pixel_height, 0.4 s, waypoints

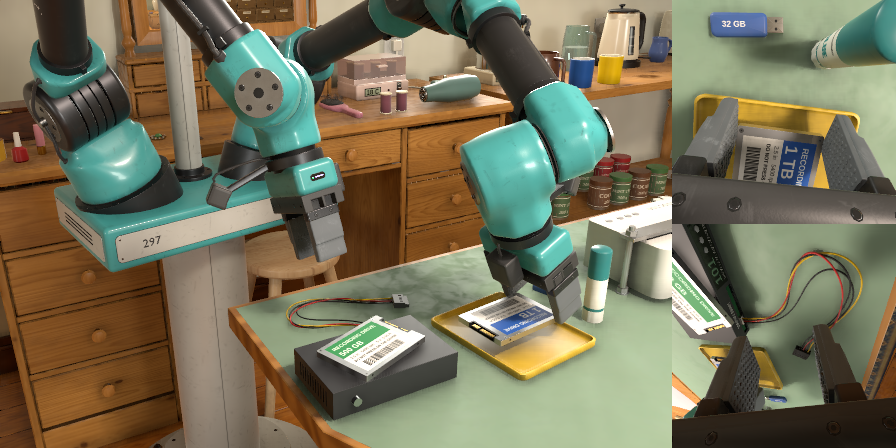R -26 323 737, 24 95 -22, -47 31 83, 46. L 241 379 714, 36 91 23, 54 0 -84, 69. Camera 422, -1 37 93, 100 2 0

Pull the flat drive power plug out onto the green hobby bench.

R294236117489491497500 L539305025500500499515
